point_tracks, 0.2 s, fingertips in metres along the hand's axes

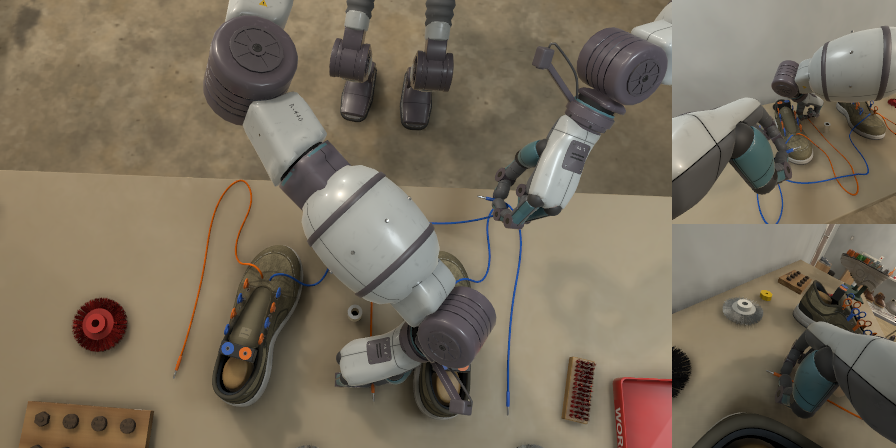R 57 254 990, 6 42 90, -100 5 4, 0, tips 25 47 134, 29 66 136, 9 55 79. L 245 -32 914, -45 33 83, 6 -91 40, 0, tips 24 -48 133, 28 -66 136, 8 -56 79. Base. Camera 1023, -1 -27 -96
0: (369.6, 361.7, 0.881)
1: (376.0, 377.1, 0.990)
2: (363.8, 377.5, 0.990)
3 thumb: (0.025, 0.047, 0.134)
4 index: (0.029, 0.066, 0.136)
5 middle: (0.009, 0.055, 0.079)
10: (556.2, 170.0, 0.815)
11: (496.1, 196.3, 0.918)
12: (496.7, 208.2, 0.910)
13 thumb: (0.024, -0.048, 0.133)
14 index: (0.028, -0.066, 0.136)
15 middle: (0.008, -0.056, 0.079)
base: (0.000, 0.000, 0.000)

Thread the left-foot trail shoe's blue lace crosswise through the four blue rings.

0: (369.6, 361.7, 0.881)
1: (375.9, 377.1, 0.989)
2: (363.8, 377.6, 0.990)
3 thumb: (0.025, 0.046, 0.133)
4 index: (0.029, 0.067, 0.136)
5 middle: (0.009, 0.055, 0.080)
13 thumb: (0.025, -0.052, 0.131)
14 index: (0.029, -0.061, 0.134)
